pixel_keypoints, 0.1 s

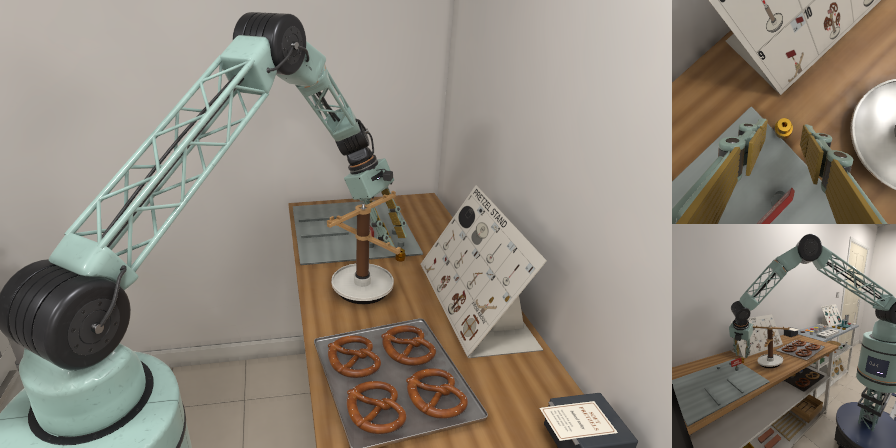R 182 38 1583, 40 86 31, -67 51 -53, 52. Base. Camera 862, -2 -88 -47

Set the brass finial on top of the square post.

R545476504566517504553535504 B500500500
